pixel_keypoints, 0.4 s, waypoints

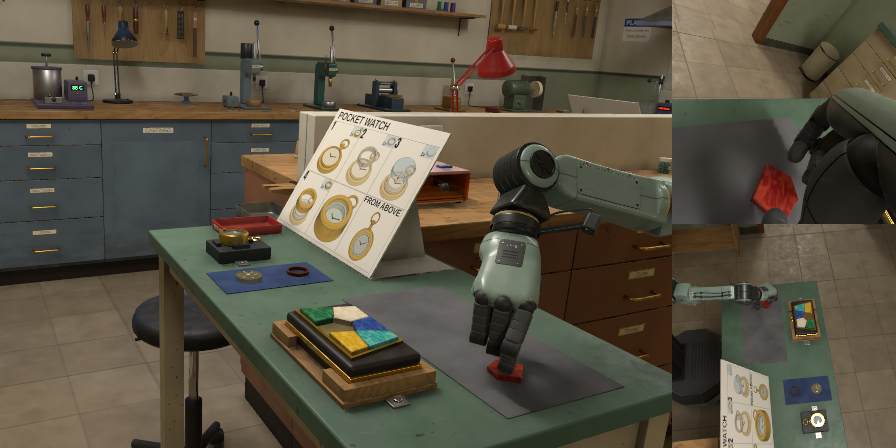R 226 179 881, -6 96 26, -35 22 -91, 32, tips 21 21 132, 21 92 133, 8 52 90, -14 48 80. Base. Camera 404, 6 -97 -26

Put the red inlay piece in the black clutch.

R681586502671701504667728500t500500500i499500500m500500499r500501500 B500500500
